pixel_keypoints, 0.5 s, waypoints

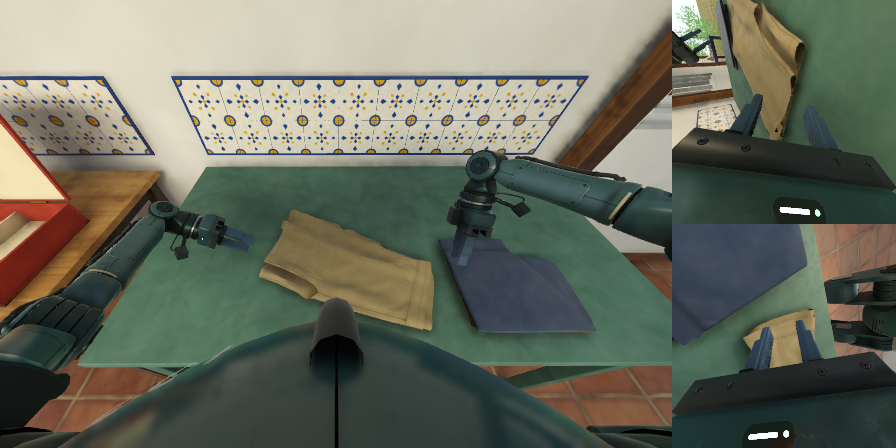R 291 76 542, -10 94 32, -16 31 -94, 33. L -253 56 648, 86 36 37, -50 42 76, 57. Base. Head 0 48. Camera 1380, 0 -67 -74

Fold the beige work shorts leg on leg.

L372493441412527464416531459 B500500500
